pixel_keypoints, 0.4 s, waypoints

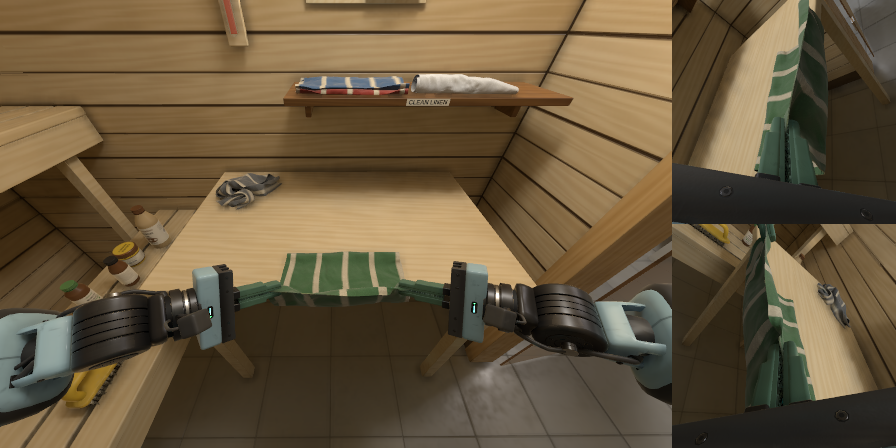R 129 117 412, -85 -6 52, -1 -99 -12, 2. L -115 119 410, 77 -7 63, -1 99 12, 2. Base. Head 0 42. Camera 1262, 0 -74 -67

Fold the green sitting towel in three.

R642581511567581527568568538 L368585524439584528440571539 B500500500 E499500
